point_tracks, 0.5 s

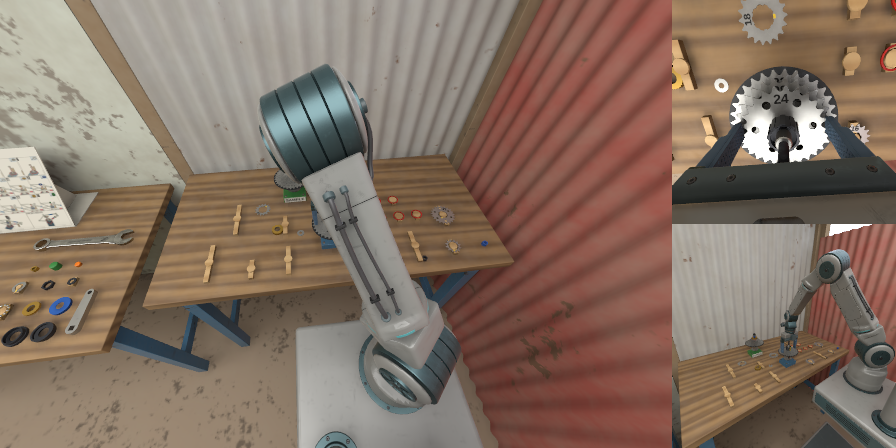R -10 -17 785, 0 61 79, 99 -11 8, 100. Base. Head -7 52. Camera 730, 0 -61 -79
0: (331.6, 191.2, 0.690)
1: (313.5, 219.7, 0.781)
2: (350.3, 215.8, 0.790)
base: (0.000, 0.000, 0.000)
head: (-0.119, 0.914)

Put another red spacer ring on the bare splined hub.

0: (331.5, 188.5, 0.682)
1: (311.7, 217.8, 0.772)
2: (351.9, 213.5, 0.782)
